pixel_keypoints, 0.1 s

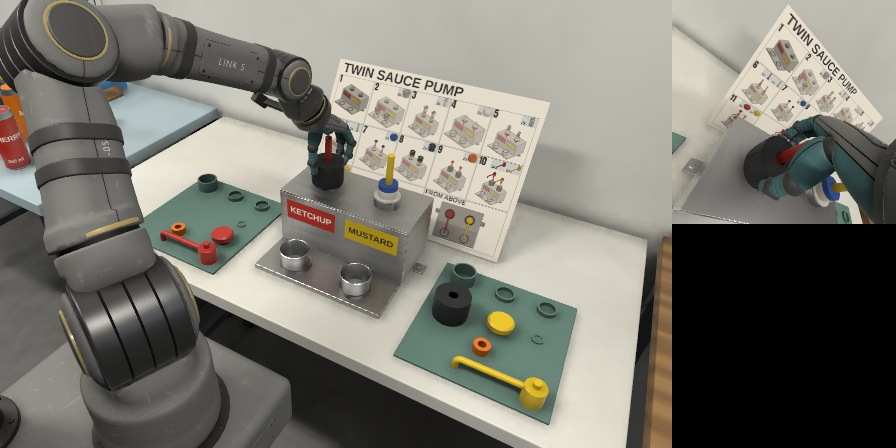R -13 -109 904, -4 80 60, 73 -38 56, 51, tips 12 7 105, 21 71 105, 5 71 105. Base. Camera 616, 2 -80 -60

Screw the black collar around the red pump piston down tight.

R492312500476408517507405484t501516499i499491500m500492499 B500500500
